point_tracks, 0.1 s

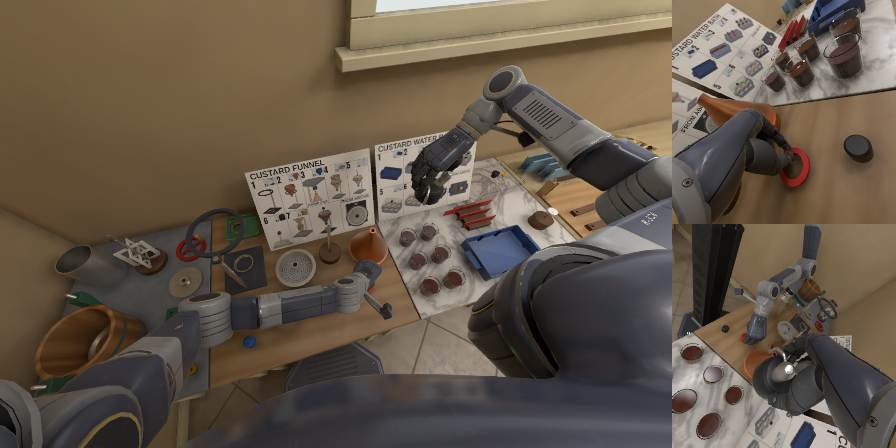R 255 -104 596, 0 54 84, -88 39 -25, 58, tips 14 11 124, 22 85 126, 4 84 125, -13 73 122, -28 76 109. L 116 193 762, 6 46 88, -58 74 -35, 0, tips 15 -39 124, 17 -54 125, 6 -44 71, -9 -40 63, -21 -39 57. Base. Head -13 57. Camera 768, 0 -55 -84
0: (450.3, 146.3, 0.495)
1: (442.1, 178.8, 0.606)
2: (419.4, 189.0, 0.586)
3: (0.014, 0.011, 0.124)
4: (0.022, 0.085, 0.126)
5: (0.004, 0.084, 0.125)
6: (-0.013, 0.073, 0.122)
7: (-0.028, 0.076, 0.109)
10: (372.0, 269.8, 0.656)
11: (367.5, 282.1, 0.759)
12: (370.6, 277.3, 0.766)
13: (0.015, -0.039, 0.124)
14: (0.017, -0.054, 0.125)
15: (0.006, -0.044, 0.071)
16: (-0.009, -0.040, 0.063)
17: (-0.021, -0.039, 0.057)
base: (0.000, 0.000, 0.000)
head: (-0.221, 0.991)

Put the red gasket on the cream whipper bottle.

0: (450.3, 146.1, 0.495)
1: (440.1, 179.6, 0.603)
2: (421.6, 187.9, 0.587)
3: (0.018, 0.066, 0.103)
4: (0.021, 0.048, 0.117)
5: (0.005, 0.062, 0.119)
6: (-0.012, 0.070, 0.121)
10: (372.0, 269.9, 0.656)
11: (367.5, 282.2, 0.758)
12: (370.7, 277.3, 0.765)
13: (0.016, -0.043, 0.123)
14: (0.017, -0.051, 0.125)
15: (0.006, -0.044, 0.070)
16: (-0.010, -0.041, 0.061)
17: (-0.020, -0.039, 0.056)
head: (-0.221, 0.988)
